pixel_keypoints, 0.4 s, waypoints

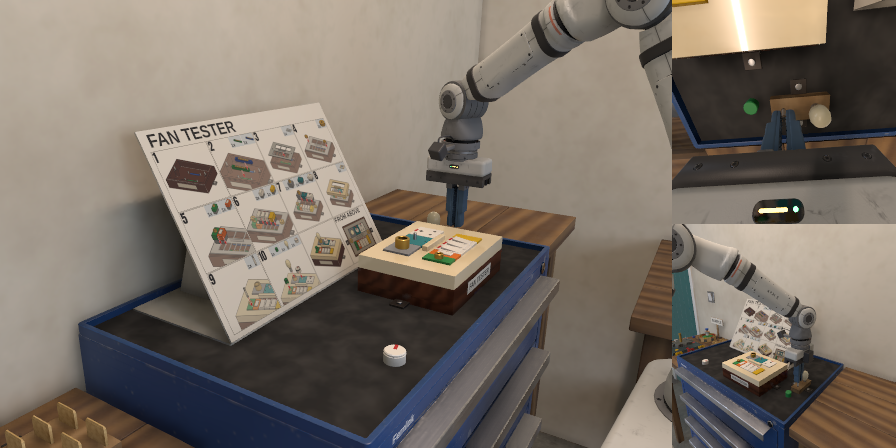R 228 -9 1141, -1 96 30, -84 -17 52, 5. Camera 389, 1 -95 -30

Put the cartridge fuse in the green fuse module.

R622345431625448432608444435
